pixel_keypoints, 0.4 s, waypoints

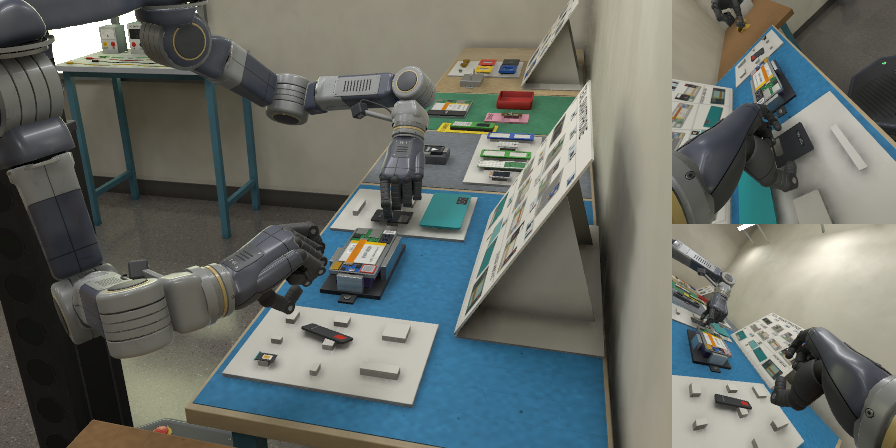R -30 67 860, 62 37 69, 47 -88 5, 18, tips 17 24 107, 17 70 108, 6 44 74, -10 40 66, -22 39 59. L 108 -21 1287, 4 92 40, 29 -39 87, 36, tips 15 -12 112, 15 -82 113, 6 -43 74, -10 -40 66, -21 -39 60. Base. Camera 528, -4 -91 -40

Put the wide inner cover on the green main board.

R406529499469598499481561499t500501500i500500500m500500500r500500500l500500499 L556400503560482505554501501t500500500i501500500m500500501r500500500l500500499 B500500500
